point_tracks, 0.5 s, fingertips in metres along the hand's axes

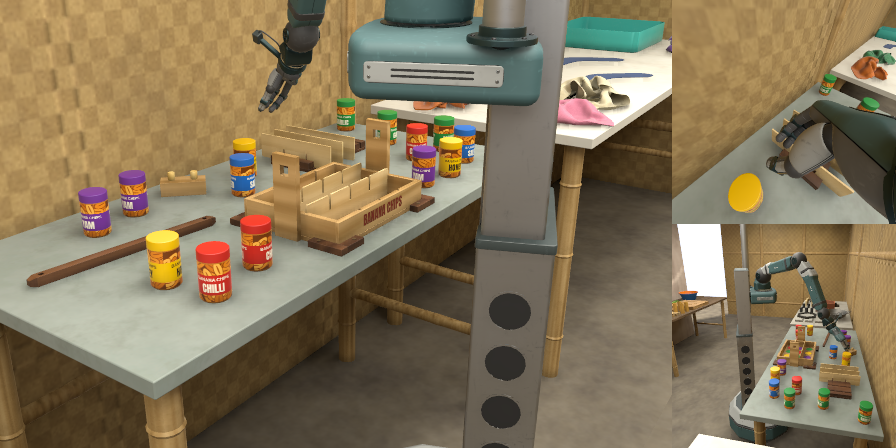R -166 -283 1811, -54 77 35, 28 -22 93, 26, tips 15 26 125, 21 67 125, 4 67 125. Base. Camera 572, -1 -93 -37
0: (291.6, 61.9, 1.769)
1: (261.7, 105.0, 1.789)
2: (268.8, 103.5, 1.832)
3 thumb: (0.015, 0.026, 0.125)
4 index: (0.021, 0.067, 0.125)
5 middle: (0.004, 0.067, 0.125)
base: (0.000, 0.000, 0.000)

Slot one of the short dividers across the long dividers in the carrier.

0: (291.6, 61.9, 1.768)
1: (261.6, 104.9, 1.789)
2: (268.7, 103.4, 1.832)
3 thumb: (0.015, 0.025, 0.125)
base: (0.000, 0.000, -0.148)
